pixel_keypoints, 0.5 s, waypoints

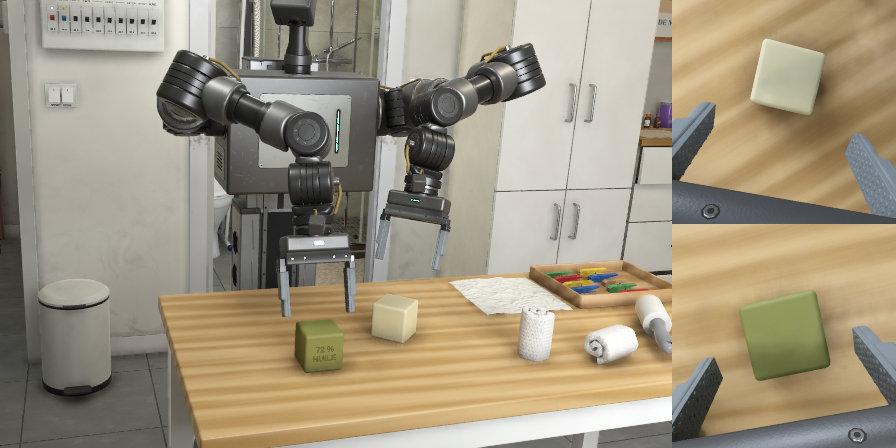R -29 139 1296, 6 100 -6, -95 4 -31, 100. L 134 64 1448, -20 98 -5, -90 -16 40, 100. Camera 1403, 5 -96 -26

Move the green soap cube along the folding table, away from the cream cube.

R479572497516675497448684497 L583456500541541500601558500
